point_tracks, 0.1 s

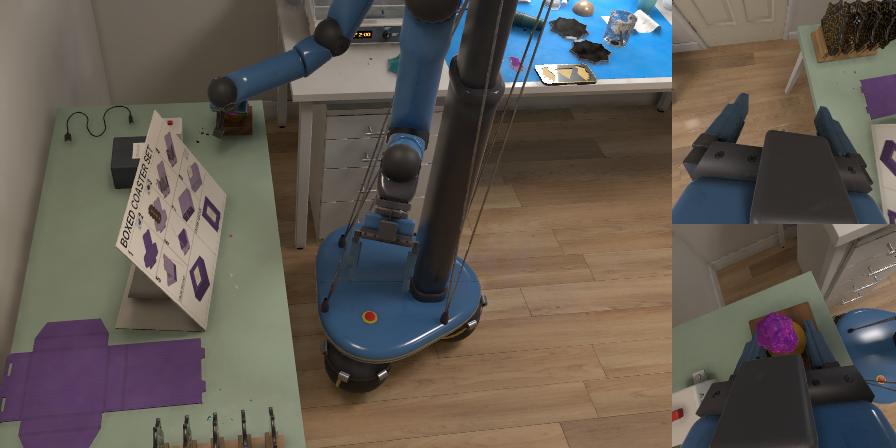R -283 -320 2004, -1 2 100, 100 9 1, 54. L 81 105 1365, -18 98 7, -98 -19 10, 94. Base. Camera 1288, 6 -69 -72
0: (227.3, 99.9, 1.884)
1: (220.1, 106.9, 2.003)
2: (246.5, 109.4, 2.004)
10: (389.7, 216.5, 1.356)
11: (348.4, 272.7, 1.370)
12: (407.4, 284.5, 1.359)
base: (0.000, 0.000, 0.000)

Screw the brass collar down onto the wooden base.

0: (227.0, 99.3, 1.883)
1: (217.7, 106.0, 2.003)
2: (249.1, 109.1, 2.003)
10: (389.6, 216.5, 1.356)
11: (348.3, 272.6, 1.370)
12: (407.4, 284.4, 1.359)
